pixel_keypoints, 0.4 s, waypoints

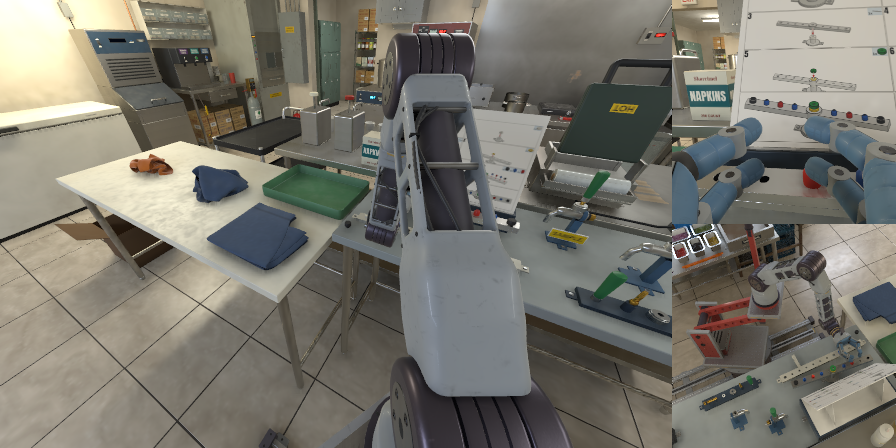R 230 -123 832, 42 -56 71, 91 24 -34, 32, tips 18 -24 147, 18 24 147, -18 25 147, -18 -25 147. Base. Head -31 37. Camera 1389, 0 -80 -60

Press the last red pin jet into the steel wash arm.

R557465480561436477572441483t500506498i500491497m500491497r500509497 B500500500
